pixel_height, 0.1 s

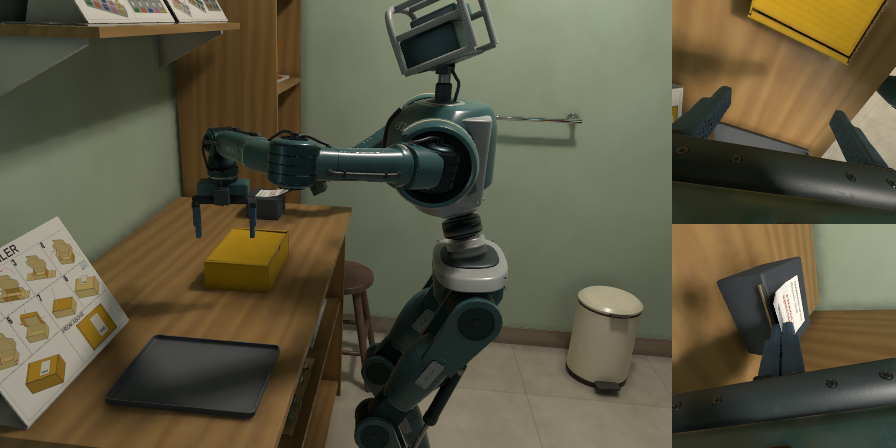R -147 551 1886, -88 46 12, -46 -89 5, 0. L -240 469 1241, 0 100 0, 100 0 5, 110. Base. Camera 649, 1 34 94, 100 -2 0

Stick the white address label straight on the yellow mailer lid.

R287177133501500509501 L225231180 B500500500
